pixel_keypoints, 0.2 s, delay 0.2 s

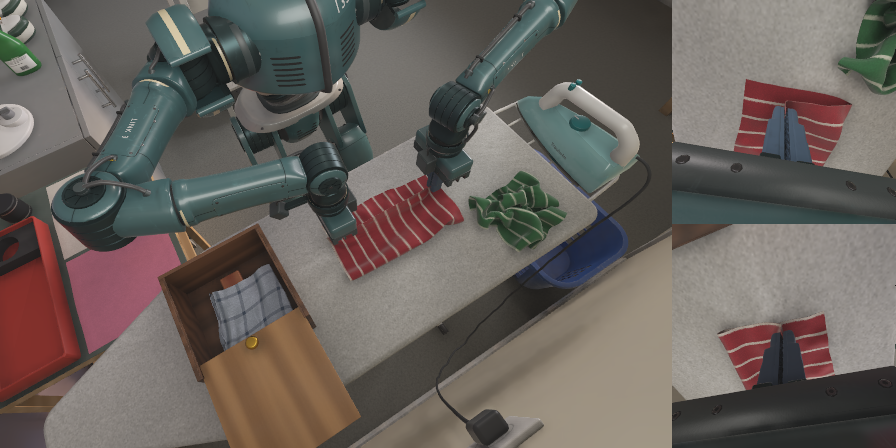R -2 20 714, 8 48 87, -45 -76 46, 1. L 201 -83 748, 9 47 88, 46 76 -46, 2. Base. Camera 813, -6 -44 -90

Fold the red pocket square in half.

R486454555494506549490498545 L596377553591439544583426547 B500500500
